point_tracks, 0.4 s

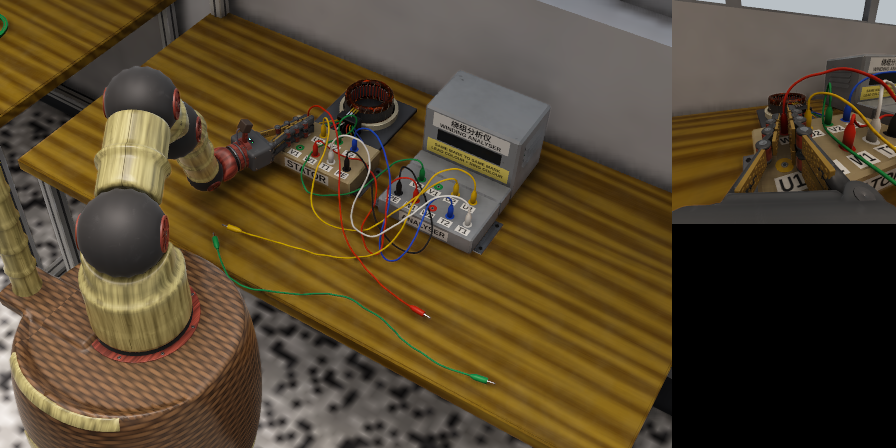R -75 -237 2191, 78 -44 44, 62 57 -54, 11. Base. Camera 1511, 1 -68 -73
0: (261.4, 143.1, 2.138)
1: (299.1, 119.1, 2.199)
2: (307.0, 125.8, 2.183)
base: (0.000, 0.000, 0.000)

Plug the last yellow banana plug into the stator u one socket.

0: (261.5, 142.3, 2.135)
1: (297.5, 117.3, 2.201)
2: (308.8, 126.9, 2.177)
